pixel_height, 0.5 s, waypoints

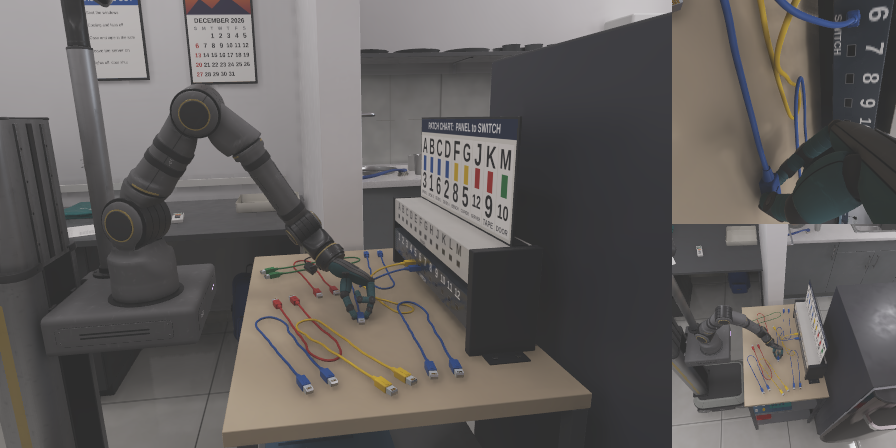R 37 381 824, 4 78 -63, 100 0 6, 2, tips 13 29 104, 13 51 105, 6 37 59. Base. Camera 394, -1 23 97, 100 3 0

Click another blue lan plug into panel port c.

R361278073501469500498t501514495i502487495m500500495 B500500500
